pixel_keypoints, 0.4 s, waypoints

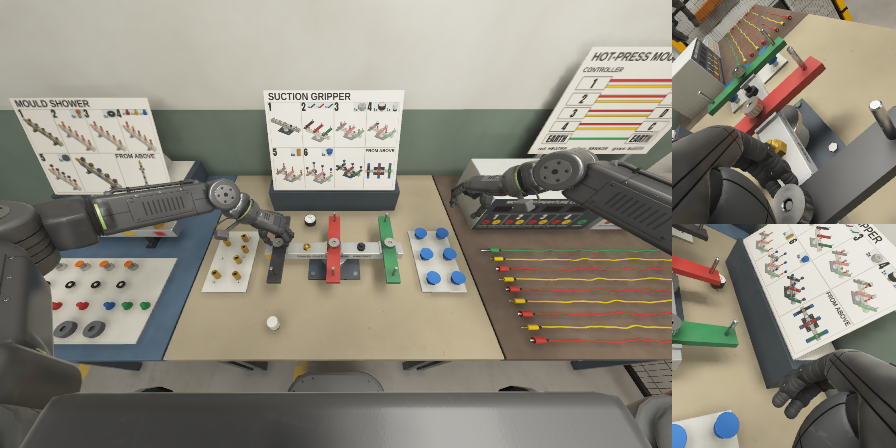R 327 -39 571, 0 62 79, -64 -60 47, 40, tips 13 13 105, 20 65 106, 5 65 105, -9 34 55, -18 33 50. L -164 53 631, -2 61 79, -100 0 -3, 27, tips 13 -20 104, 20 -59 105, 5 -60 105, -8 -34 47, -18 -35 43. Base. Head 0 52. Camera 649, 0 -61 -79

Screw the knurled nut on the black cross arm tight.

R652419501t500500500i500500500m500500500r500500500l500500500 L432486499434536479450518517t500501500i500499500m500499500r500500500l500500500 B500500500 E501499
